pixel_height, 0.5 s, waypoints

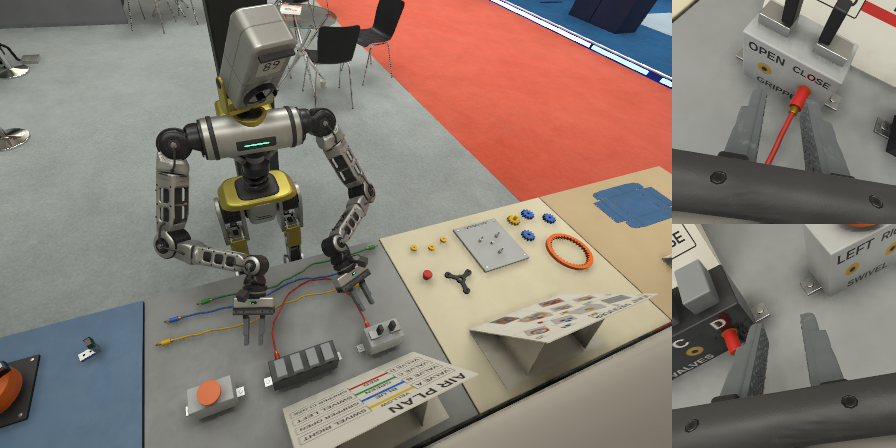R -161 909 346, 4 57 -82, -100 1 -5, 28. L 164 909 471, 53 57 -63, -77 0 -64, 29. Base. Camera 1001, 6 75 66, 100 -8 0

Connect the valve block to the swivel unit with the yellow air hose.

R206334099501549501513 L360286099500451500512 B500500500
